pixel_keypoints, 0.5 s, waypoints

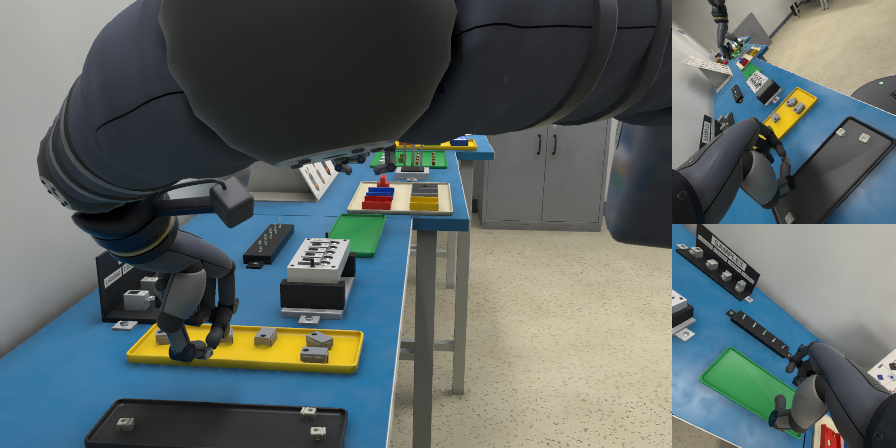R 46 -81 1167, 1 97 26, -99 -3 13, 22, tips 17 21 107, 17 72 108, 6 44 74, -10 41 66, -21 39 60. L -120 119 627, 1 97 26, -35 25 -90, 2, tips 17 -33 107, 18 -57 108, 7 -43 66, -9 -40 59, -21 -40 53. Base. Camera 331, -1 -97 -26

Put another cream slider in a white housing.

R526322501539428500512428501t500500499i500500500m500500500r500499500l501500499 L418415668415581668428575652t500492496i502508496m500499497r499499498l500499498 B500500500
